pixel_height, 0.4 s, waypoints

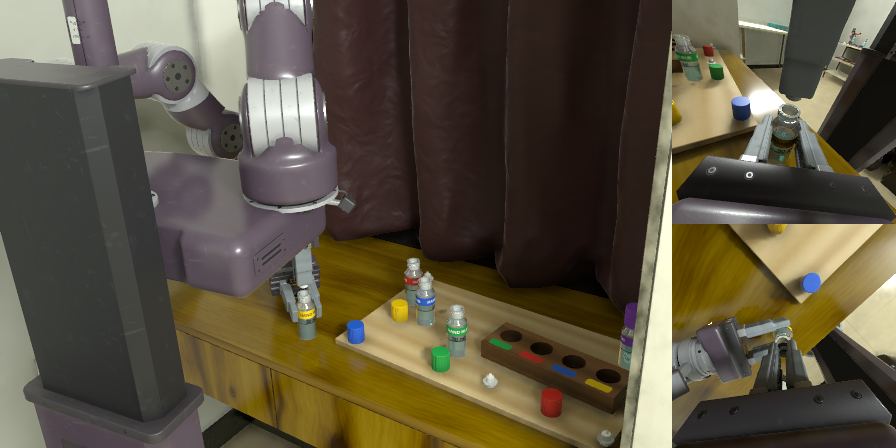R -100 643 1175, 0 100 -1, 27 -1 -96, 12. L -100 715 1175, 26 27 -93, -96 0 -27, 33. Base. Camera 770, -3 42 91, 100 6 0

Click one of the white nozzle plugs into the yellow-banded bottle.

R302277121500500500497 L305309055500500500497 B500500500
